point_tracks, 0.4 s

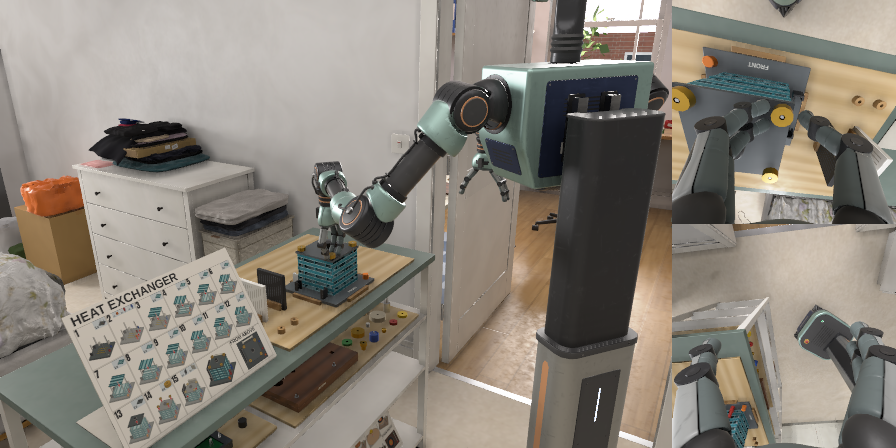R 507 -103 1834, 4 94 33, 79 18 -59, 126, tips 0 -80 143, 12 78 144, -12 79 144. L -15 83 1557, 3 94 34, -47 31 -83, 31, tips 0 25 146, 12 -24 147, -12 -24 147. Base. Camera 759, -3 -94 -33
0: (484.4, 158.9, 1.795)
1: (462.7, 190.2, 1.877)
2: (503.2, 196.3, 1.791)
3: (0.000, -0.080, 0.143)
4: (0.012, 0.078, 0.144)
5: (-0.012, 0.079, 0.144)
10: (328.6, 212.3, 1.517)
11: (325.6, 254.4, 1.536)
12: (334.1, 248.2, 1.578)
13: (0.000, 0.025, 0.146)
14: (0.012, -0.024, 0.147)
15: (-0.012, -0.024, 0.147)
base: (0.000, 0.000, 0.000)

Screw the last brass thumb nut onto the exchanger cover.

3: (0.000, -0.079, 0.143)
4: (0.012, 0.079, 0.144)
10: (328.9, 212.2, 1.518)
11: (333.9, 254.3, 1.535)
12: (327.0, 248.3, 1.580)
13: (0.000, 0.024, 0.146)
15: (-0.012, -0.023, 0.147)
